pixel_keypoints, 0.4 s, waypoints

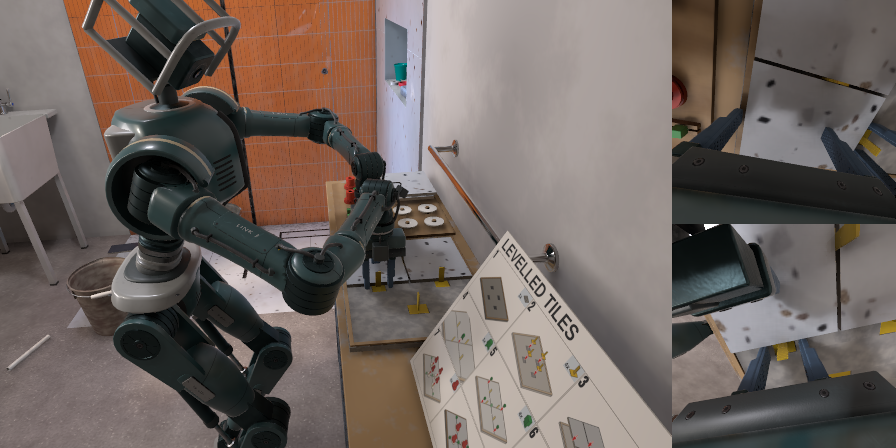R 95 129 1050, 5 91 42, 100 -6 3, 40. L 89 59 1171, 7 92 38, 8 37 -92, 110. Base. Camera 635, -5 -89 -46

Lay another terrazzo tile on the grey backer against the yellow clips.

R541494483519570484564566484 L532446488538526504532505474 B500500500
